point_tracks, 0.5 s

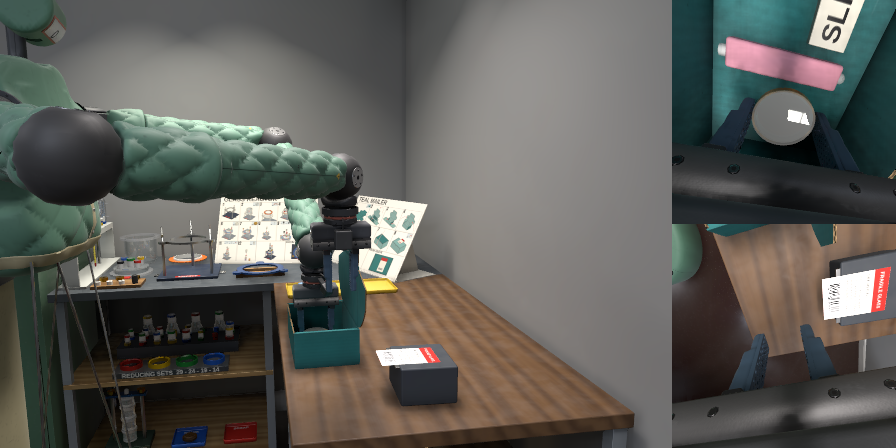R 10 117 1061, 1 99 16, 99 -4 14, 36. L -50 272 1384, 2 99 15, -99 4 -15, 61. Base. Camera 503, -2 -99 -15
0: (339.2, 222.3, 1.042)
1: (325.7, 284.4, 1.057)
2: (354.1, 282.9, 1.065)
10: (314.3, 284.6, 1.365)
11: (299.2, 331.9, 1.378)
12: (331.3, 329.6, 1.390)
base: (0.000, 0.000, 0.000)

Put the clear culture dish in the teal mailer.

0: (339.3, 222.3, 1.042)
1: (325.8, 284.3, 1.057)
2: (354.2, 282.9, 1.065)
10: (314.2, 286.3, 1.366)
11: (296.1, 333.8, 1.377)
12: (334.1, 331.1, 1.392)
